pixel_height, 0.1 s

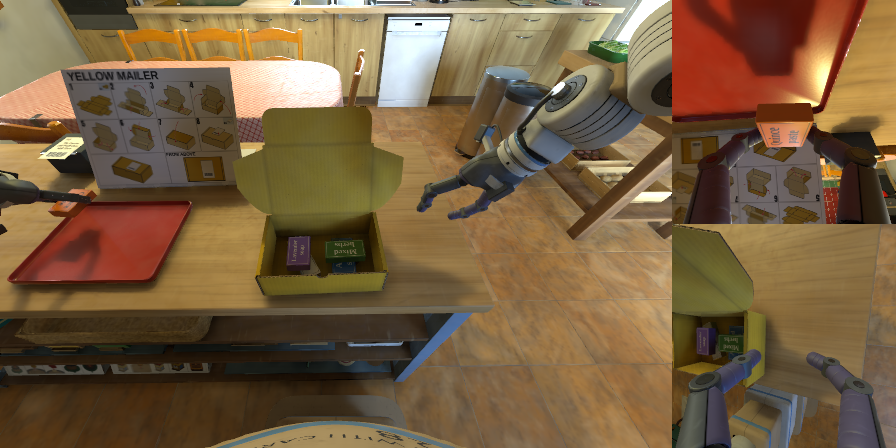R 195 335 334, -34 91 24, 94 34 4, 53, tips 0 -35 146, 0 34 147. L -613 399 429, 3 78 63, -100 0 4, 44, tips 0 31 146, 0 -30 146. Base. Head 0 48. Camera 480, 0 75 67, 100 0 0

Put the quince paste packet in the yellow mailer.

R439209145500500500501t500500500i500500500 L074200083499505500485t500488497i500517496 B500500500
